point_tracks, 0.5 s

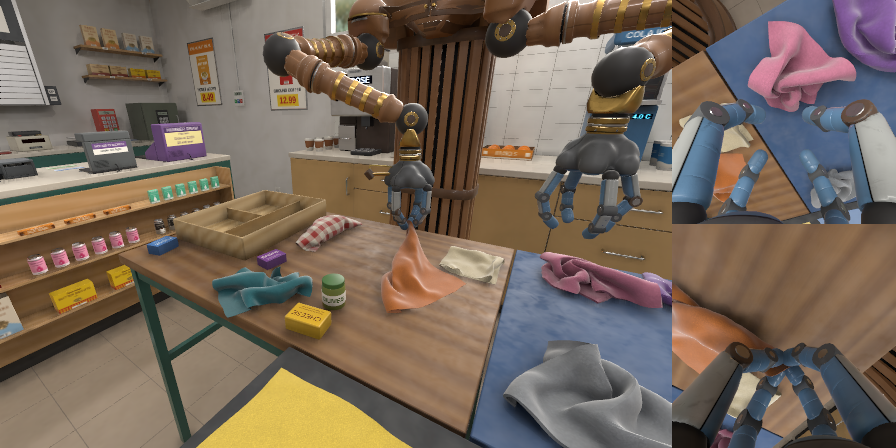R 203 0 867, 2 96 28, 72 -21 66, 4, tips 0 -12 176, 10 -1 175, 1 12 176, -11 3 175. L 509 -4 635, 1 94 35, 97 7 -23, 72, tips 0 45 179, 45 0 179, 0 -46 179, -45 0 179. Base. Camera 391, -2 -93 -36
0: (407.8, 181.1, 0.833)
1: (403.6, 223.8, 0.859)
2: (408.3, 222.1, 0.874)
3: (0.000, -0.012, 0.176)
4: (0.010, -0.001, 0.175)
5: (0.001, 0.012, 0.176)
6: (-0.011, 0.003, 0.175)
10: (594.2, 163.7, 0.593)
11: (603.4, 222.7, 0.625)
12: (553.0, 219.7, 0.646)
13: (0.000, 0.045, 0.179)
14: (0.045, 0.000, 0.179)
15: (0.000, -0.046, 0.179)
16: (-0.045, 0.000, 0.179)
base: (0.000, 0.000, 0.000)

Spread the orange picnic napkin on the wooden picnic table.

0: (407.9, 181.1, 0.833)
1: (404.1, 223.7, 0.860)
2: (408.0, 222.3, 0.873)
3: (0.000, -0.002, 0.171)
4: (-0.004, 0.000, 0.166)
5: (0.000, -0.003, 0.166)
6: (0.004, 0.000, 0.166)
10: (564.6, 167.5, 0.600)
11: (575.1, 225.4, 0.633)
12: (526.6, 222.7, 0.653)
13: (0.000, 0.046, 0.179)
15: (0.000, -0.046, 0.178)
